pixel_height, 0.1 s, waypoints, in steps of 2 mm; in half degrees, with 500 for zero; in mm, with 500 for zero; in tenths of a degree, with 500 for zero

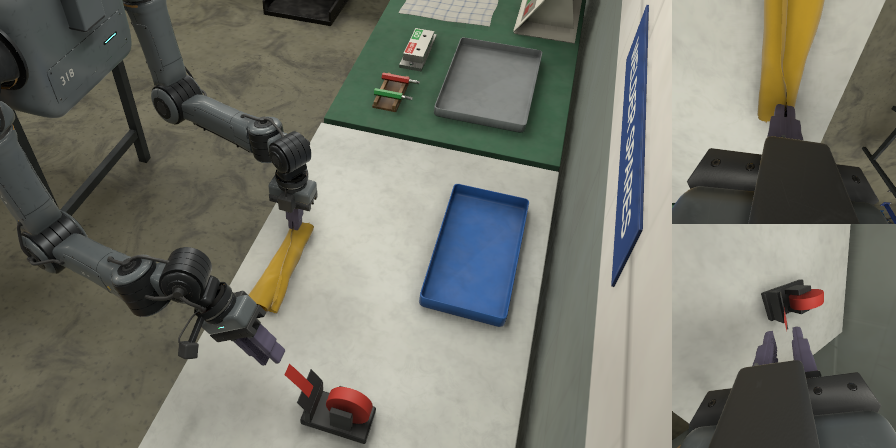R -120 968 597, 58 79 -20, 75 -61 -26, 24. L -100 1085 1014, 0 100 0, -94 0 35, 2. Base. Camera 1976, 0 73 68, 100 1 0

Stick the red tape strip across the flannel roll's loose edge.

R278363492500500501500 L294221446500500500498 B500500500
